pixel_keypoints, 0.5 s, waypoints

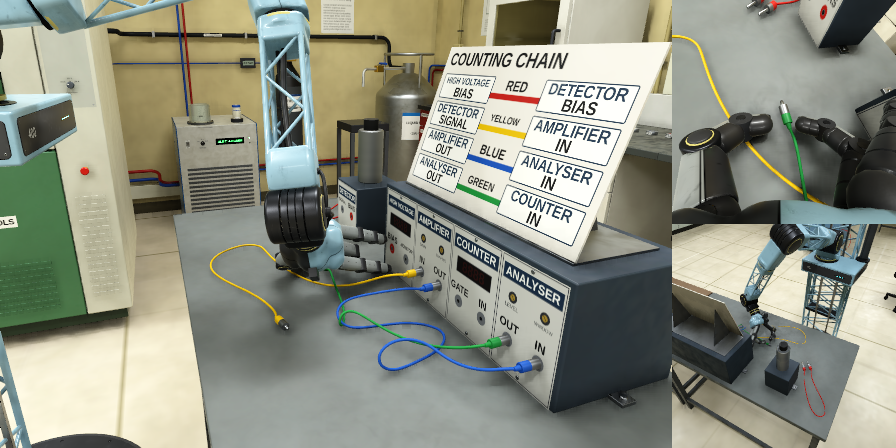R -28 80 975, 11 33 94, 99 -13 -7, 27, tips 0 -26 158, 30 125 157, 0 24 161, -30 125 157. Camera 418, 0 -94 -33

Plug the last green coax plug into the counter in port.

R477537507t500500500i500500500m500500500r500499500
